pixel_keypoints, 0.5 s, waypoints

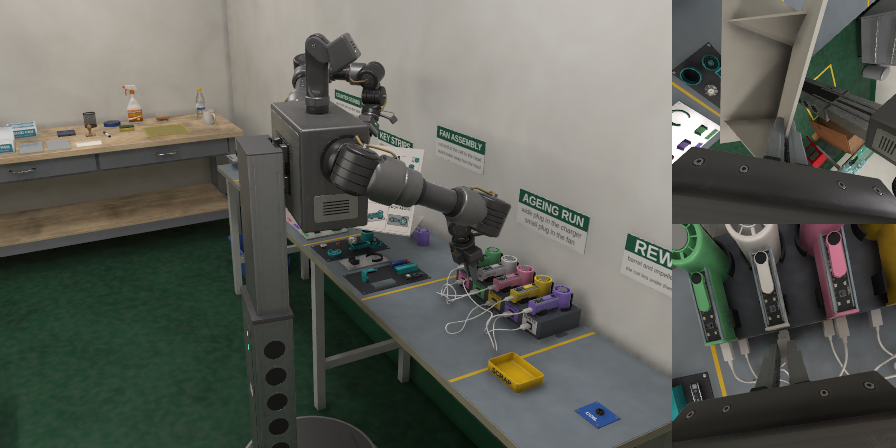R 435 164 1939, 31 81 50, 44 34 -83, 12. L 99 -255 2156, -18 98 -10, -32 -16 -93, 3. Base. Camera 1782, -1 -92 -38

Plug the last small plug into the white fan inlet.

R628530500634572497638576503 L532343500526390502528392498 B500500500
